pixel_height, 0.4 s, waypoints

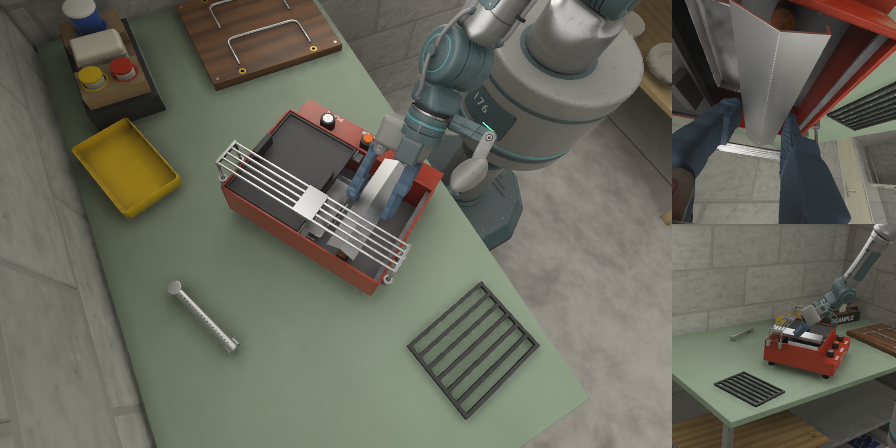R 126 570 271, -27 79 -55, 85 -8 -52, 51. Base. Camera 714, 7 92 39, 100 -7 0

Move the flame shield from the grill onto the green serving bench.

R405175155500500501490
